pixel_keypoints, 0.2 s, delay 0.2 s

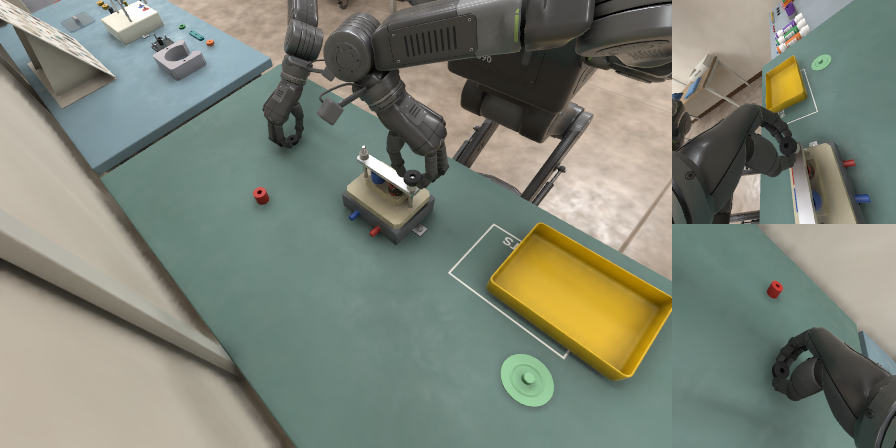R -110 -214 870, 13 55 83, -72 63 -30, 21, tips 14 27 124, 23 63 125, 6 64 125, -11 43 56, -22 42 51. L 131 -83 588, 13 55 83, -84 -39 39, 23, tips 14 -27 124, 24 -65 125, 6 -64 125, -10 -42 56, -22 -41 51. Base. Camera 606, -13 -55 -83

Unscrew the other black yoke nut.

R443311500460368498451376503t501523492i498490497m500487495r500500500l501500500 L582344497569431483584423515t503486496i499504499m500504499r500500499l500500500 B500500500
